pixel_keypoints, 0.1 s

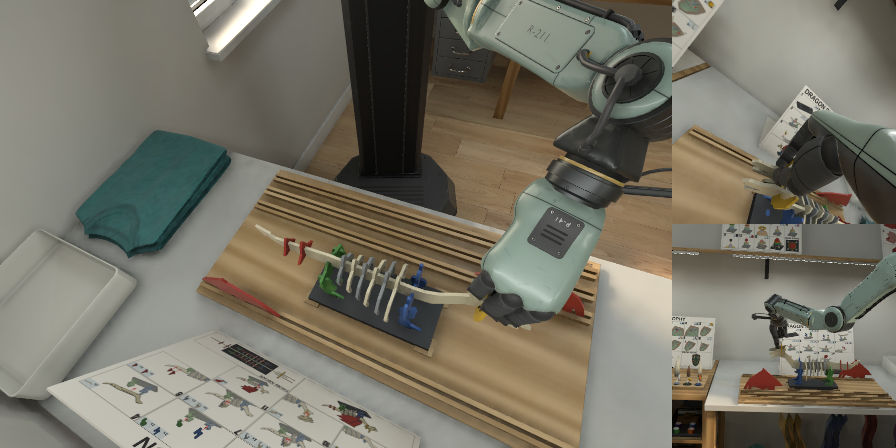R 209 103 429, -2 54 84, -60 66 -44, 0, tips 20 46 148, 22 65 151, 8 54 76, -14 52 68. Base. Camera 656, -14 -53 -84

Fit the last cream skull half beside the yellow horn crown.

R716556497667608500660630496t501510497i502489496m500500500r500500500 B500500500
